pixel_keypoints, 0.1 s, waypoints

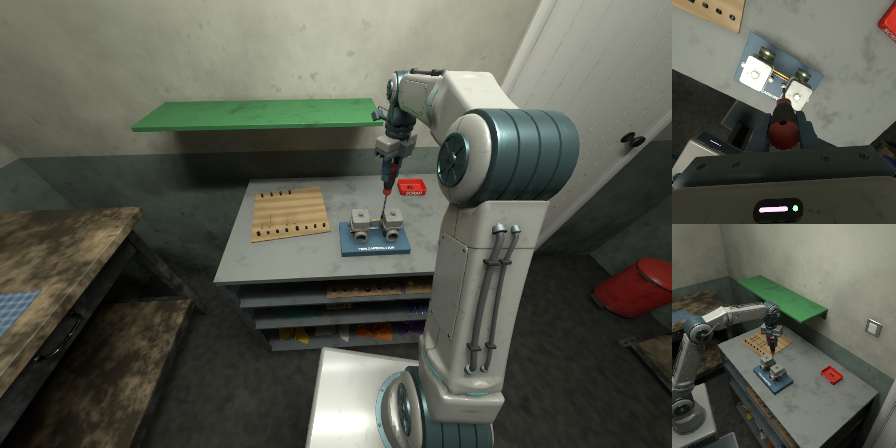R 159 -144 659, 1 70 71, 80 -43 42, 31. Camera 671, 0 -69 -72

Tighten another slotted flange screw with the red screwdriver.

R559367496554432492552420504
